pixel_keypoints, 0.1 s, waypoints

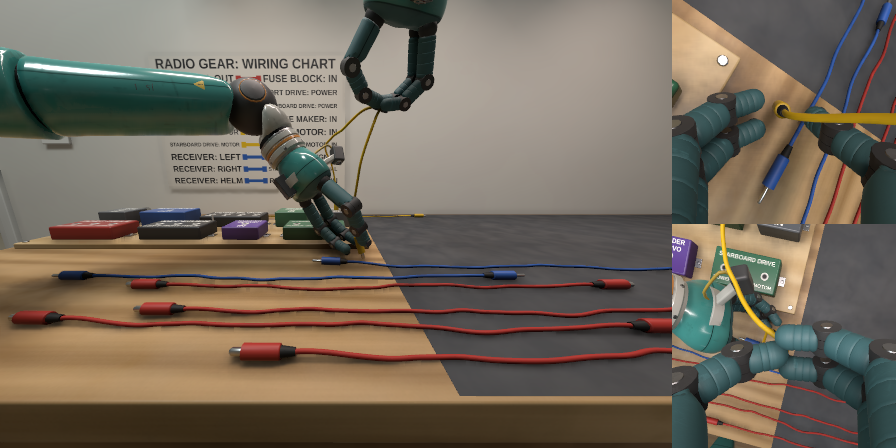R 57 -152 299, -15 80 58, 96 -2 28, 0, tips 0 -6 129, 12 3 130, -12 4 131. L 26 22 330, 61 79 7, 38 -22 -90, 26, tips 0 22 146, 12 -21 147, -12 -21 146. Base. Head 0 13. Camera 124, 0 -98 -22

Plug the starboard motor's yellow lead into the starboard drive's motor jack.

R572142498534327497550331501t500505497i500497498m500497498 L466422498522517514511523488t500494499i500505499m500504500 B499500500 E498499
